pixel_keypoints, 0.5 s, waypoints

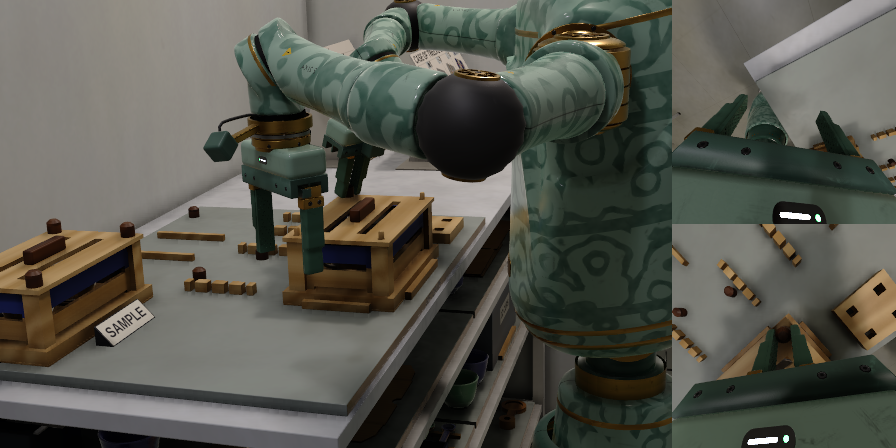R 20 -59 1649, -19 85 49, 75 -20 63, 20. L -53 30 1135, 5 96 26, -53 -20 82, 96. Base. Camera 500, -5 -96 -26

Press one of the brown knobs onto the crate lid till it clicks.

R526351501507453505516450497 L446381500427524500479558500 B500500500
